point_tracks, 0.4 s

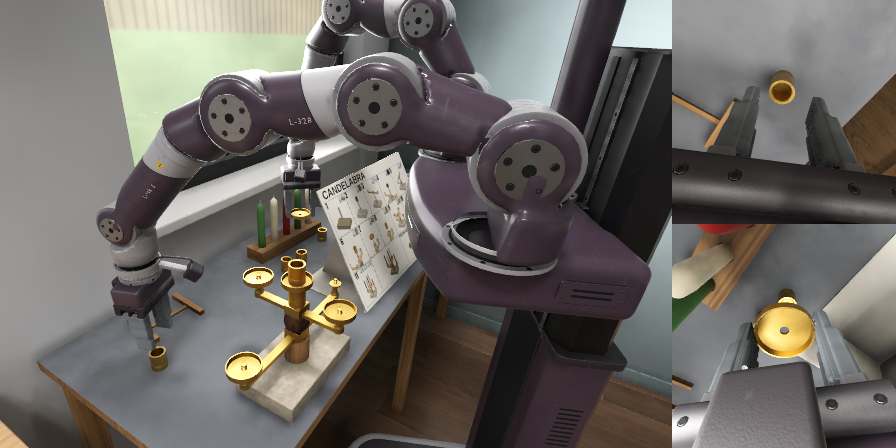R -95 -34 1040, -5 89 45, 97 -7 25, 53. L -321 191 695, -3 88 47, -16 46 -88, 44. Base. Camera 582, 5 -90 -44
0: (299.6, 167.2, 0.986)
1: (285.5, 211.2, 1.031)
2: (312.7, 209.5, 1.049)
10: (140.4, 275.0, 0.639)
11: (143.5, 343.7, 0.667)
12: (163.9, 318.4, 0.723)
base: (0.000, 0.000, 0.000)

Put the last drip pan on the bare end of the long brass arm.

0: (285.6, 145.0, 0.913)
1: (273.1, 193.4, 0.959)
2: (298.6, 192.1, 0.974)
10: (140.4, 279.6, 0.650)
11: (142.6, 348.1, 0.674)
12: (161.0, 323.3, 0.732)
base: (0.000, 0.000, 0.001)
